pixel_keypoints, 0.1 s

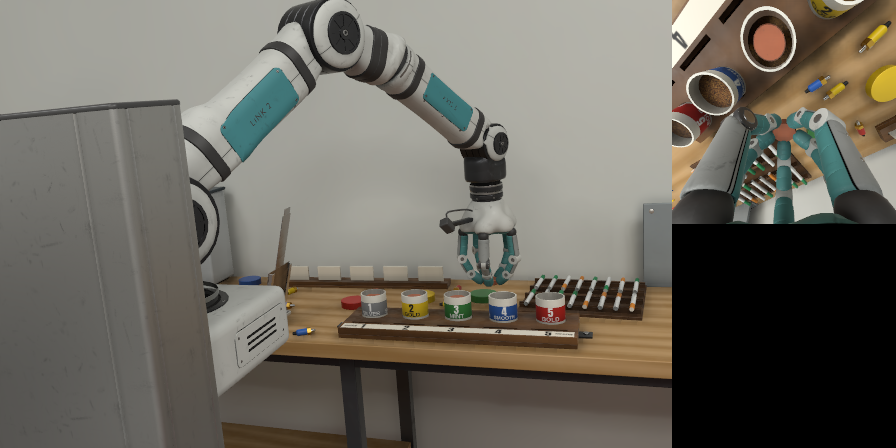R 292 98 1264, 10 97 22, 39 -24 89, 23, tips 0 -19 146, 18 -6 146, 12 16 146, -12 16 146, -18 -6 146. Base. Camera 427, -9 -98 -18

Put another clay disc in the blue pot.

R651470480654567485654561476t500508496i488504494m493490494r507490494l512504494 B500500500
